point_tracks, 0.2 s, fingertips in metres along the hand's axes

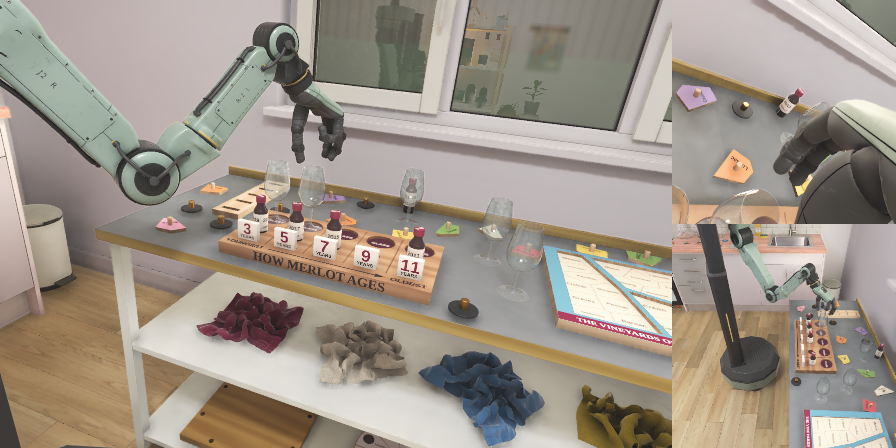R -49 -164 978, -7 92 38, 76 -20 62, 61, tips 19 16 149, 31 96 150, 8 97 150, -13 48 79. Base. Camera 436, 8 -92 -38
0: (316.5, 99.1, 0.933)
1: (299.7, 154.2, 0.953)
2: (327.5, 150.9, 1.003)
3 thumb: (0.019, 0.016, 0.149)
4 index: (0.031, 0.096, 0.150)
5 middle: (0.008, 0.097, 0.150)
6 ring: (-0.013, 0.048, 0.079)
base: (0.000, 0.000, 0.000)

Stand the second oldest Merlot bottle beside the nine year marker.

0: (316.6, 99.1, 0.933)
1: (299.8, 154.3, 0.953)
2: (327.6, 151.0, 1.003)
3 thumb: (0.019, 0.015, 0.149)
6 ring: (-0.013, 0.049, 0.079)
base: (0.000, 0.000, -0.021)
